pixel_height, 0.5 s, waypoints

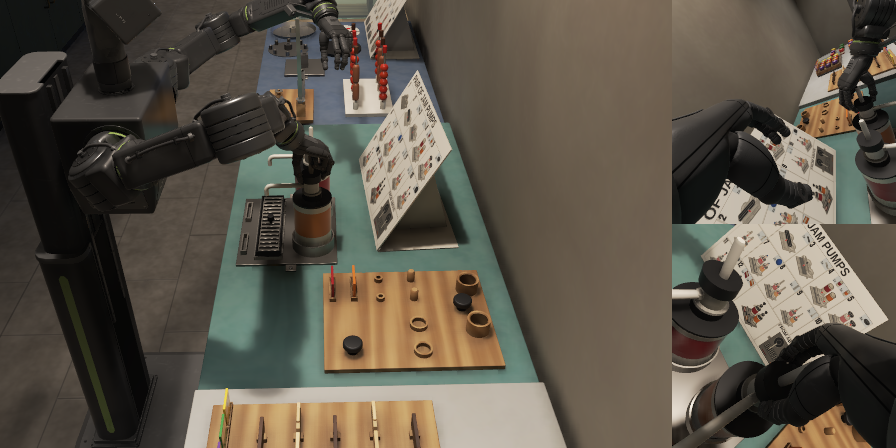R -57 762 1241, 1 100 0, 88 0 48, 36, tips 14 12 105, 20 61 106, 5 61 105, -8 36 47, -18 35 43. L -13 622 1514, 0 92 -39, -51 34 79, 54, tips 13 -6 105, 20 -73 105, 6 -73 105, -8 -34 55, -18 -33 50. Base. Camera 957, 0 58 81, 100 1 0

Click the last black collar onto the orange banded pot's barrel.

R311175194500500500505t500497500i500503500m500503500r500500500l500500500 L331064335500500500501t500500500i500500500m500500500r500500500l500500500 B500500500
